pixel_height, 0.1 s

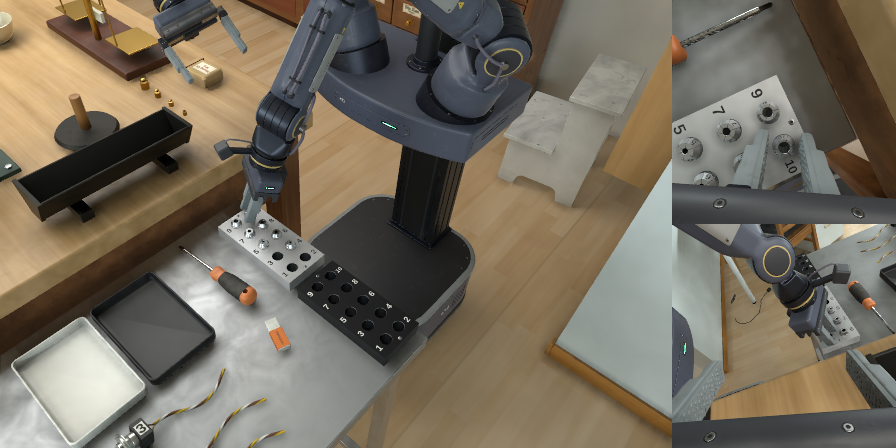R -216 524 916, 59 56 -58, -78 22 -58, 110. L -153 746 737, -33 94 -11, -31 0 95, 27. Camera 787, 2 73 69, 100 -3 0

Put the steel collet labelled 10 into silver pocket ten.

R214060263500500500500 L246200066500500500500
